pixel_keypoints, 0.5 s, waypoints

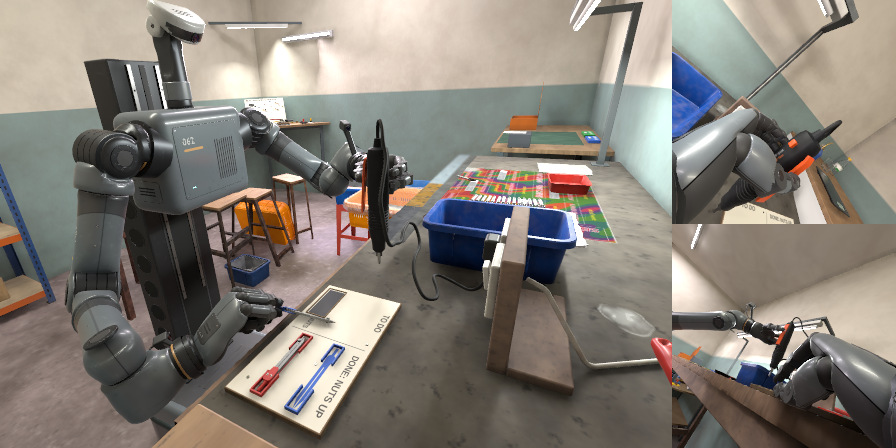R -104 146 593, 76 8 64, 32 -91 -27, 0, tips 17 38 123, 24 52 125, 6 45 64, -14 43 57. L 73 -84 607, -30 38 -87, -95 -6 30, 40, tips 16 -18 124, 26 -75 124, 6 -75 125, -13 -39 59. Base. Camera 370, -5 -93 -37

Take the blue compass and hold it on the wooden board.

R370633500t502507498i499493497m500500500r500500500 L551405500528427496552428504t503481497i499510498m500508498r500499500
